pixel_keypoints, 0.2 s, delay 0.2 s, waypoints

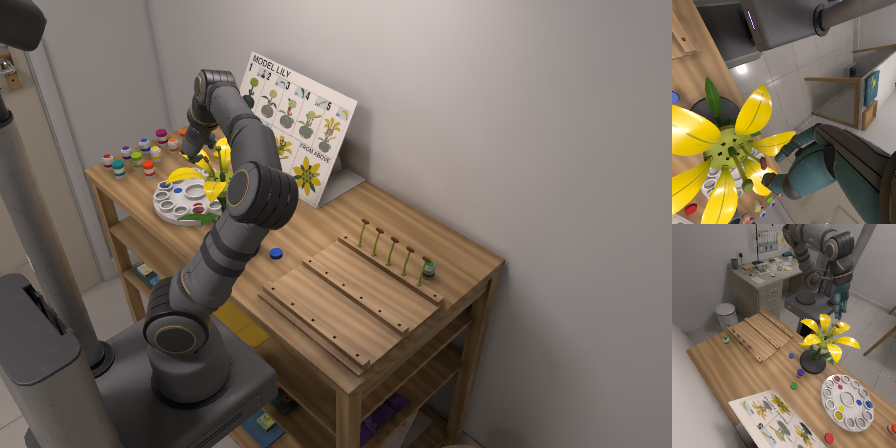R -281 -159 1312, 2 3 100, -71 71 0, 6, tips 18 24 104, 18 56 106, 5 28 64. Base. Camera 1022, 0 -77 -64

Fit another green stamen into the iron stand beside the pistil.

R362360489387370488380378490t500500500i501499499m500500500 B500500500
